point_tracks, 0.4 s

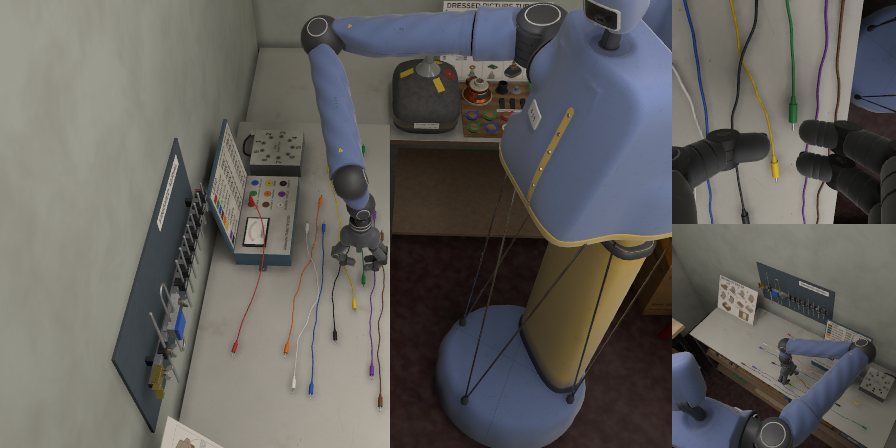R 68 117 1994, 2 64 77, 100 6 -7, 22, tips 0 -23 159, 15 21 160, -15 22 160. Base. Camera 2503, -2 -64 -77
0: (359.1, 237.8, 1.902)
1: (351.3, 263.0, 1.996)
2: (365.9, 264.0, 1.993)
3: (0.000, -0.023, 0.159)
4: (0.015, 0.021, 0.160)
5: (-0.015, 0.022, 0.160)
base: (0.000, 0.000, 0.000)

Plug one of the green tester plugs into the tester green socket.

0: (359.5, 239.2, 1.905)
1: (351.8, 264.3, 1.999)
2: (366.4, 265.2, 1.996)
3: (0.000, -0.024, 0.159)
4: (0.015, 0.022, 0.160)
base: (0.000, 0.000, 0.001)
